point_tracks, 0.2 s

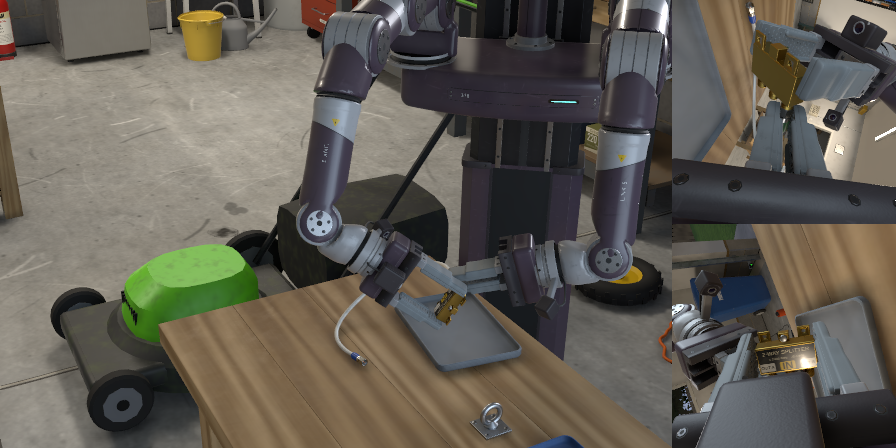R 162 118 1390, 84 54 6, -52 78 34, 54. L 184 85 1426, -94 18 30, -30 -85 -44, 10. Camera 818, -2 -90 -43
0: (376.8, 259.5, 1.382)
1: (459.4, 283.9, 1.377)
2: (431.1, 321.7, 1.402)
10: (536.0, 266.1, 1.390)
11: (454.1, 271.0, 1.420)
12: (459.1, 287.5, 1.433)

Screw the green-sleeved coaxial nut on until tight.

0: (376.9, 259.2, 1.383)
1: (457.4, 286.7, 1.379)
2: (432.7, 319.5, 1.400)
10: (529.7, 251.8, 1.379)
11: (452.6, 273.3, 1.422)
12: (458.5, 283.0, 1.430)
